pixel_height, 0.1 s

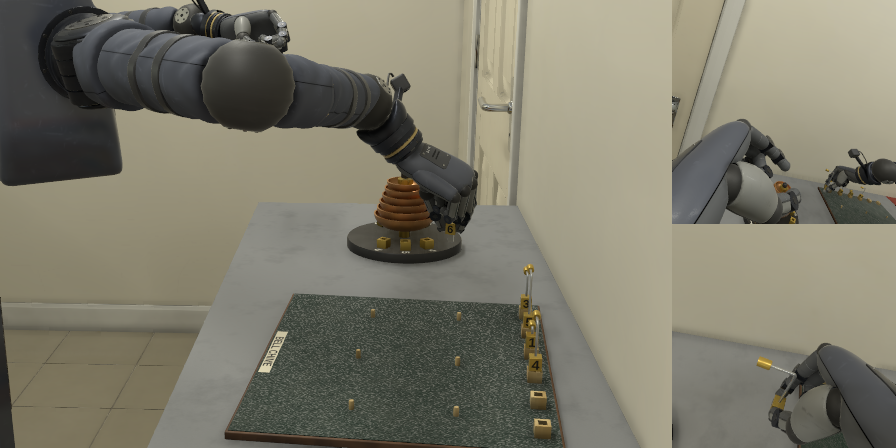R 163 387 1301, 11 94 32, 94 0 -33, 2, tips 15 34 124, 16 58 126, 7 45 63, -10 42 56, -22 42 51. L -112 180 1672, 31 36 -88, -93 33 -19, 11, tips 15 -28 124, 15 -65 126, 6 -43 74, -10 -40 67, -21 -39 59. Base. Camera 491, 0 29 96, 100 0 0

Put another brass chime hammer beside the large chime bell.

R446210107501503500498t501514496i503485494m500500500r500500500l501499500 L269044310500500500501t500500500i500500500m500500500r500500500l500500500
